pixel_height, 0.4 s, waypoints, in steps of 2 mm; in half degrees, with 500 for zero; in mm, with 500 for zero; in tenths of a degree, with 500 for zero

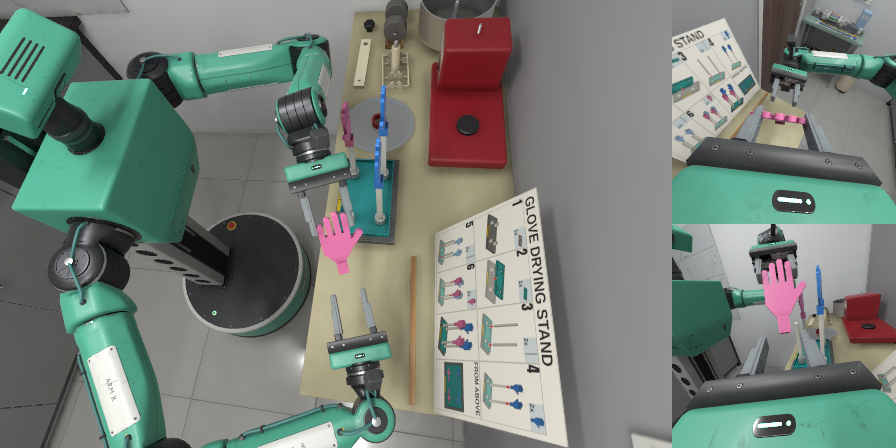R -63 674 133, -18 -9 98, 98 0 18, 48. L -83 576 249, 20 50 -84, -97 -4 -25, 58. Base. Camera 1739, -12 91 40, 99 13 0

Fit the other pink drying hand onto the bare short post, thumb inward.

R352319530500500500500 L329193585521458524490 B500500500
